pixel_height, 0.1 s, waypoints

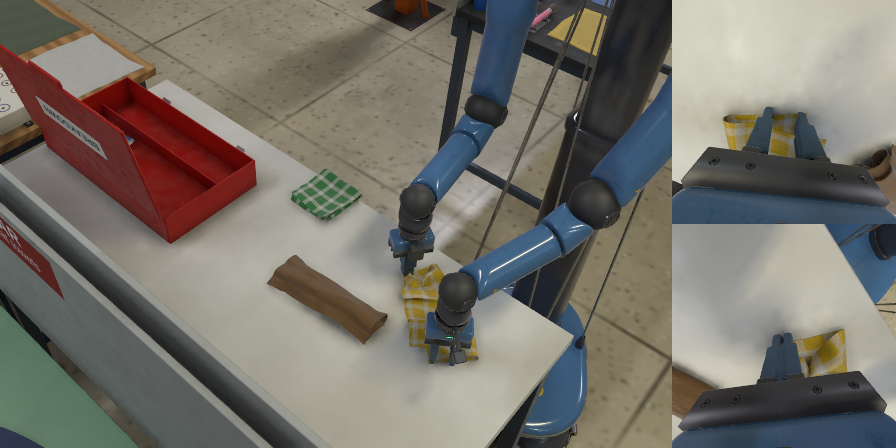R 203 1291 1095, 0 100 -1, 97 1 24, 3. L 262 1291 849, 0 100 0, -99 0 12, 32. Base. Camera 1305, 2 72 69, 100 -3 0

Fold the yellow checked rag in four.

R406268010500500500497 L441357008500500500500 B500500500
